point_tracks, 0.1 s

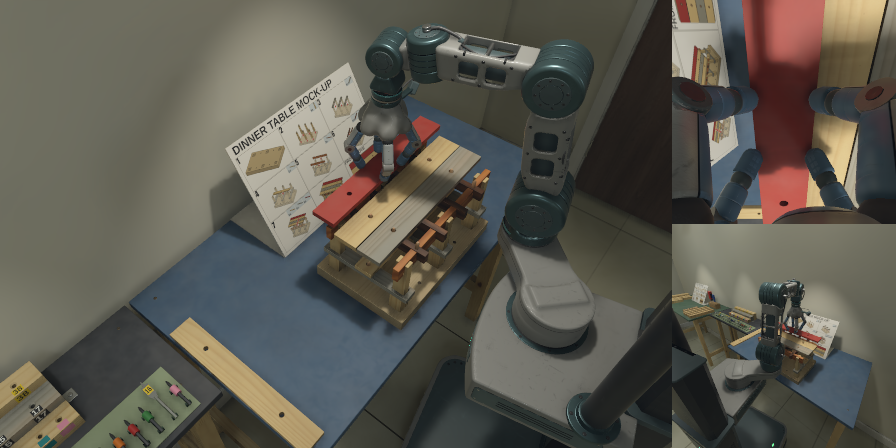R 98 -137 1181, 1 65 76, 10 76 -65, 67, tips 0 -43 157, 43 0 157, 0 43 157, -43 0 157. Base. Camera 1881, 0 -65 -76
0: (383.8, 114.6, 1.090)
1: (377.5, 145.8, 1.209)
2: (383.6, 173.4, 1.153)
3: (0.000, -0.043, 0.157)
4: (0.043, 0.000, 0.157)
5: (0.000, 0.043, 0.157)
6: (-0.043, 0.000, 0.157)
base: (0.000, 0.000, 0.000)

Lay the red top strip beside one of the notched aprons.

0: (383.7, 115.1, 1.091)
1: (377.9, 148.4, 1.206)
2: (382.9, 171.3, 1.159)
3: (0.000, -0.033, 0.154)
4: (0.028, 0.000, 0.153)
5: (0.000, 0.028, 0.153)
6: (-0.028, 0.000, 0.153)
